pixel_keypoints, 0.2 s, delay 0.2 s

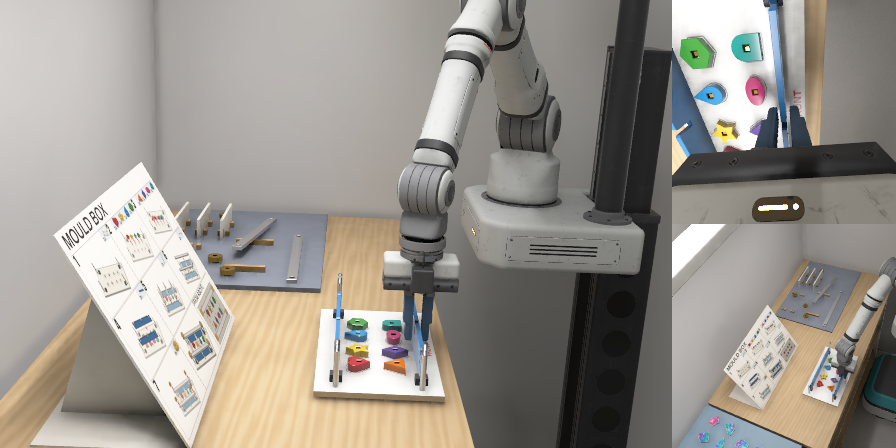R 123 164 1289, -4 96 27, 100 4 -1, 14. Base. Camera 537, 4 -96 -27

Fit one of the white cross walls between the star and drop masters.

R583504495 B500500500
